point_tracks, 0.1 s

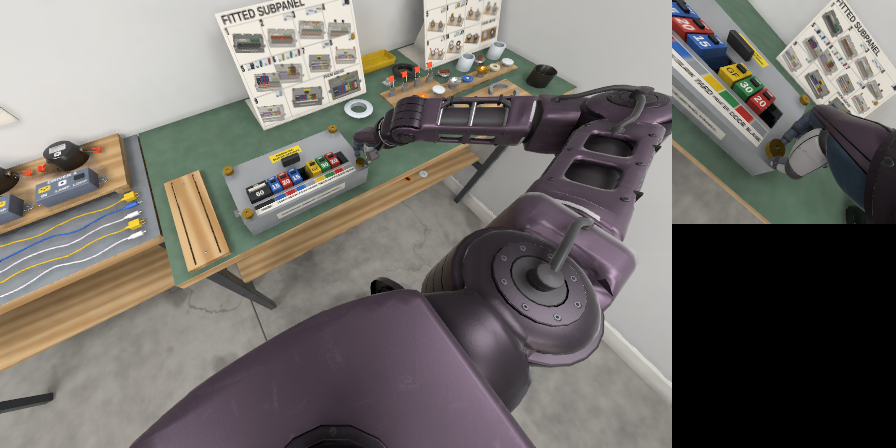R 70 -171 600, 1 46 89, -59 -71 38, 8, tips 12 25 104, 13 52 106, 6 38 53, -8 36 47, -18 35 43. Base. Camera 1379, 0 -47 -88
0: (366.3, 120.2, 0.494)
1: (364.4, 162.3, 0.595)
2: (357.9, 156.1, 0.605)
3: (0.012, 0.025, 0.104)
4: (0.013, 0.052, 0.106)
5: (0.006, 0.038, 0.053)
6: (-0.008, 0.036, 0.047)
7: (-0.018, 0.035, 0.043)
base: (0.000, 0.000, 0.000)

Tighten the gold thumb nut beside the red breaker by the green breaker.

0: (364.7, 120.9, 0.492)
1: (362.1, 162.3, 0.594)
2: (357.4, 157.7, 0.602)
3: (0.016, 0.033, 0.102)
4: (0.014, 0.045, 0.104)
6: (-0.009, 0.036, 0.047)
